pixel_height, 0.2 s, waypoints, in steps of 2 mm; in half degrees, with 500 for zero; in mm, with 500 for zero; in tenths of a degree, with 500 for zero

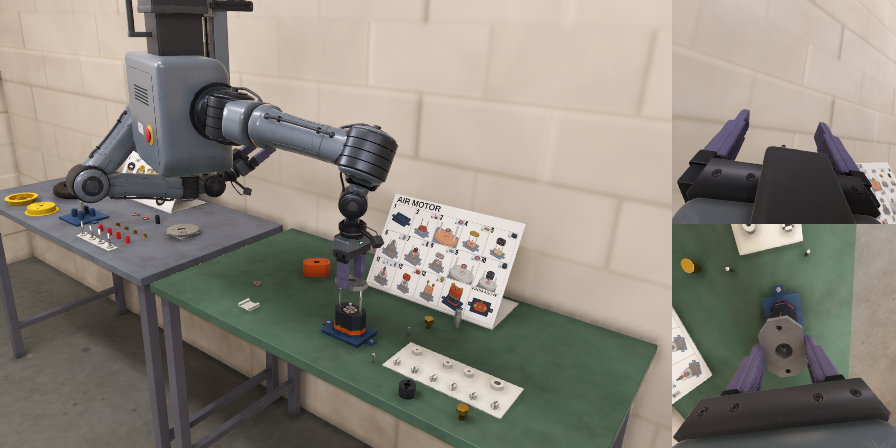R 51 631 1293, 0 100 0, -63 0 -78, 55. L -223 394 1771, 73 -51 45, 52 0 -85, 94. Base. Camera 1640, 1 35 94, 100 -2 0

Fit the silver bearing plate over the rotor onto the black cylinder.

R350280502500500500490 L263144623500500500500 B500500500
